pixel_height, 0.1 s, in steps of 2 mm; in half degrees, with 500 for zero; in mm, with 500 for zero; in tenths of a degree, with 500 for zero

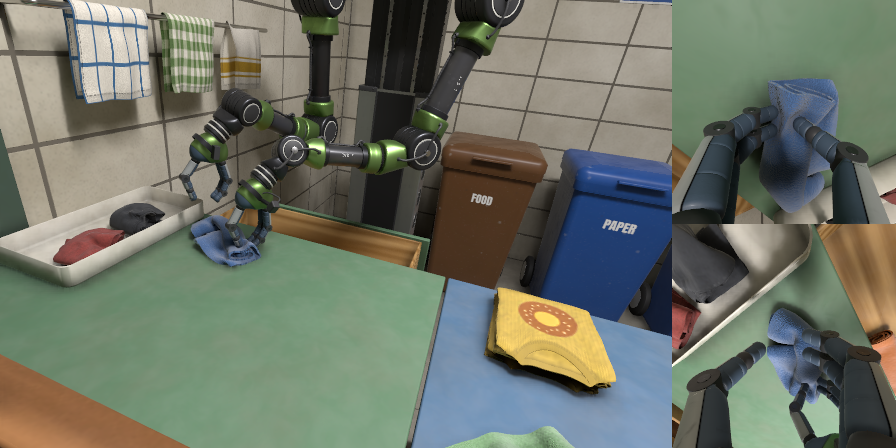R -299 365 887, -12 99 -10, 77 16 62, 40, tips 0 -29 145, 12 28 147, -12 28 146. L -178 441 801, -15 98 -13, -76 -20 -62, 16, tips 0 19 146, 12 -15 147, -12 -14 147. Base. Camera 1273, 4 43 90, 100 -8 0

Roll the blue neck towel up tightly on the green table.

R204194454500500500499t500500500i500500500m500500500 L245240416500500500484t500493499i500505500m500507499
